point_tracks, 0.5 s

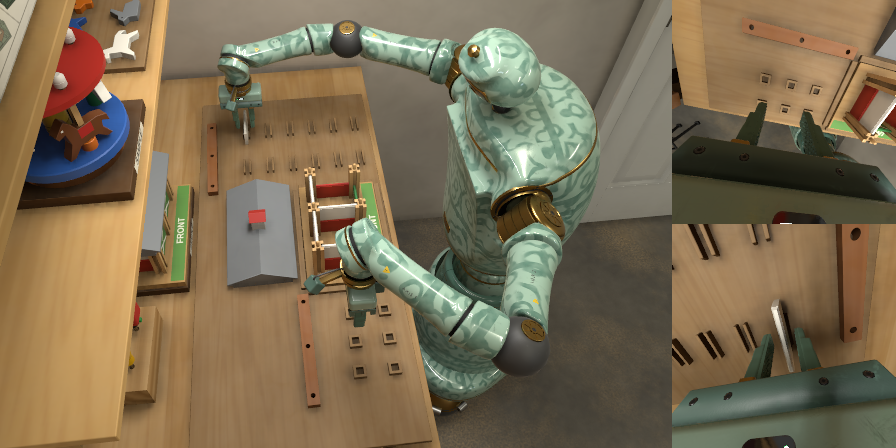R -255 -284 1639, 0 61 79, -99 9 -7, 30. L 40 162 1116, 0 61 80, -11 -79 60, 46. Base. Camera 1193, 0 -60 -80
0: (238.5, 87.9, 1.543)
1: (253.0, 121.1, 1.640)
2: (235.2, 122.4, 1.637)
10: (358.4, 273.9, 1.021)
11: (354.0, 292.6, 1.136)
12: (358.5, 323.2, 1.096)
base: (0.000, 0.000, 0.000)

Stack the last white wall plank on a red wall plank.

0: (238.4, 88.0, 1.543)
1: (247.6, 121.5, 1.639)
2: (240.5, 122.1, 1.638)
10: (358.4, 274.0, 1.021)
11: (354.0, 292.7, 1.136)
12: (358.5, 323.2, 1.096)
